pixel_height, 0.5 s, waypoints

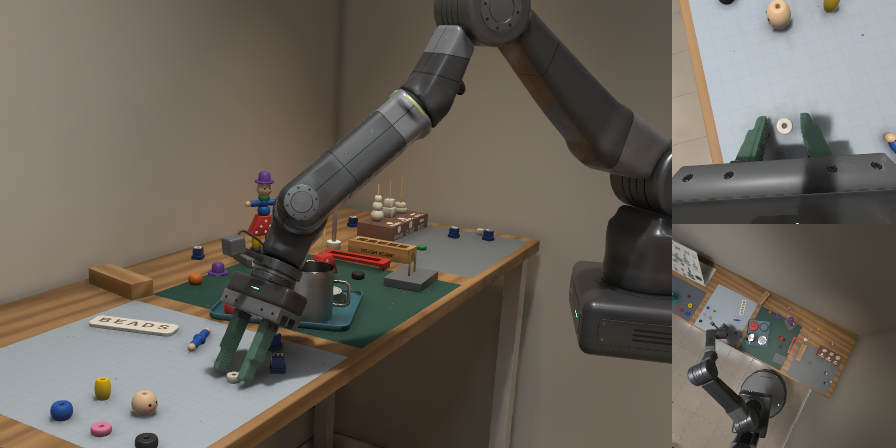R -116 438 1009, -34 86 -38, -74 0 67, 37. Base. Camera 458, 1 23 97, 100 -4 0

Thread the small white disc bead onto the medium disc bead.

R234368017500500500479
